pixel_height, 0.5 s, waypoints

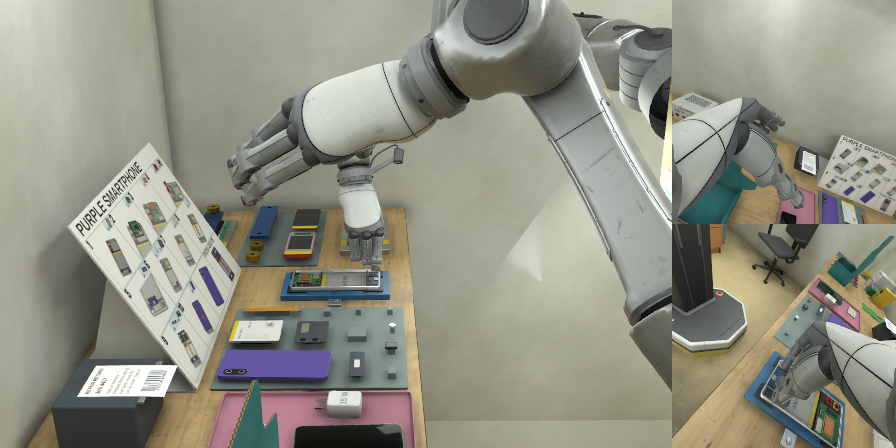R 46 605 1346, 6 99 15, 6 14 -99, 4, tips 17 36 123, 19 65 124, 7 47 80, -10 43 71. L -38 211 721, -33 62 71, 89 -5 46, 104, tips 9 10 133, 25 -112 135, 7 -113 135, -11 -113 131. Base. Camera 653, -1 36 93, 100 4 0

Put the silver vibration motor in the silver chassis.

R379269063507437519501t500501500i500500500m500500500r500500500 L302154442500500500500 B500500500
